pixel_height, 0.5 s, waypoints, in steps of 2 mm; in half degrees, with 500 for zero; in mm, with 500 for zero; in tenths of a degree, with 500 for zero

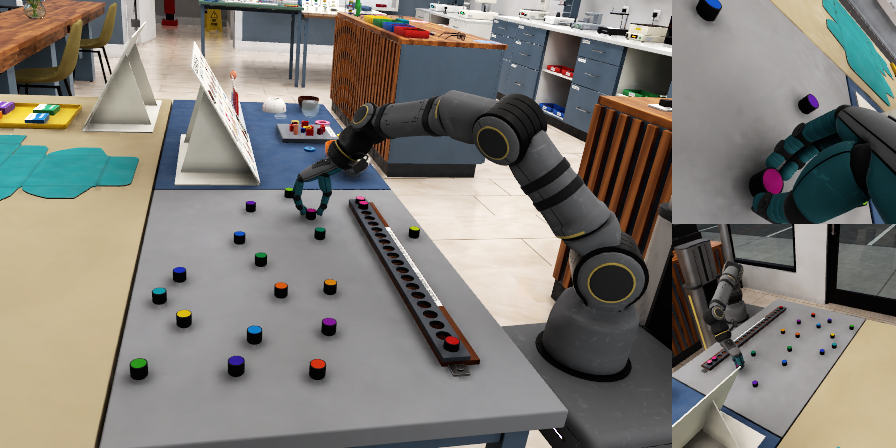R -16 459 1132, 0 100 0, -99 0 14, 20, tips 13 23 105, 20 55 106, 6 56 105. Base. Camera 1280, 3 40 92, 100 -7 0

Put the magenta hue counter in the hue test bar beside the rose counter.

R310209409500500500481t501509498i499494499m500494499 B500500500
